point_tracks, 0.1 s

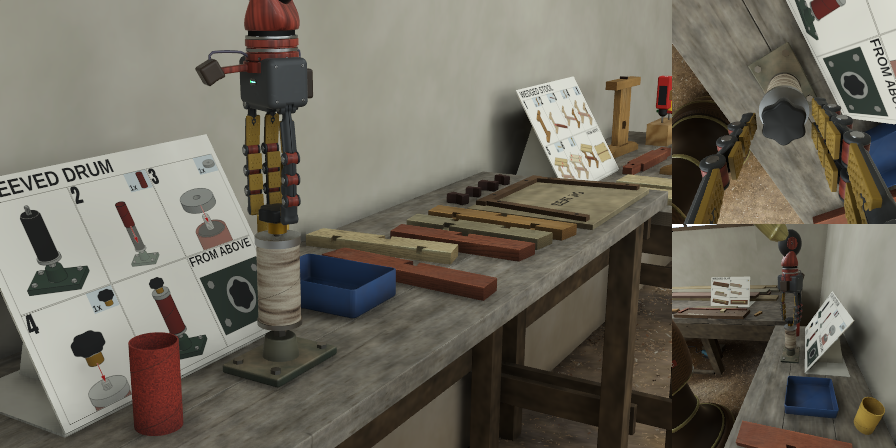R -74 -27 1157, 1 97 24, -49 -21 85, 57. Camera 475, -1 -97 -25
0: (272.7, 104.7, 1.127)
1: (289.4, 207.3, 1.124)
2: (262.8, 195.8, 1.189)

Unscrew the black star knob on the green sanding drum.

0: (273.6, 104.7, 1.127)
1: (285.2, 205.4, 1.135)
2: (267.0, 197.5, 1.179)
